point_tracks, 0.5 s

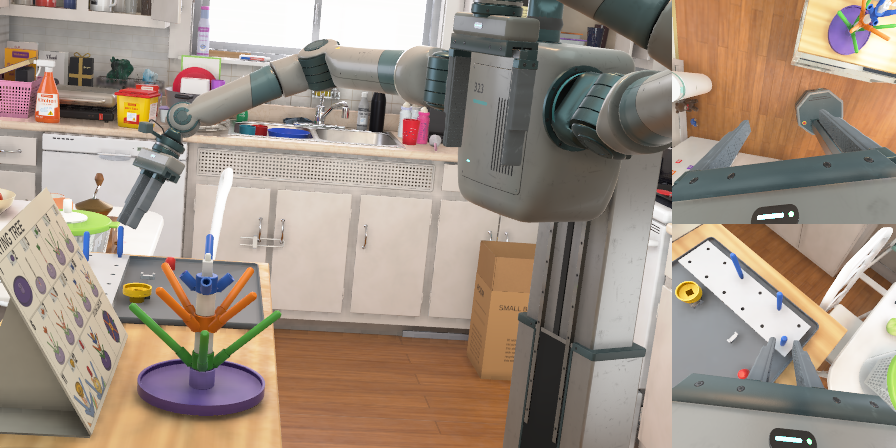R -460 -8 2289, -45 88 -14, -64 -21 74, 32. L 186 -100 1325, -8 97 22, -42 -23 88, 128. Camera 1519, 9 -97 -22
0: (153.4, 172.3, 2.306)
1: (133.2, 222.0, 2.270)
2: (121.8, 217.1, 2.308)
10: (490.9, 51.1, 1.299)
11: (450.2, 136.3, 1.390)
12: (512.8, 155.5, 1.260)

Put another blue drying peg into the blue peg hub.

0: (145.9, 186.1, 2.299)
1: (125.7, 236.3, 2.264)
2: (114.4, 231.0, 2.302)
10: (491.2, 51.1, 1.299)
11: (450.3, 136.2, 1.390)
12: (512.8, 155.6, 1.260)
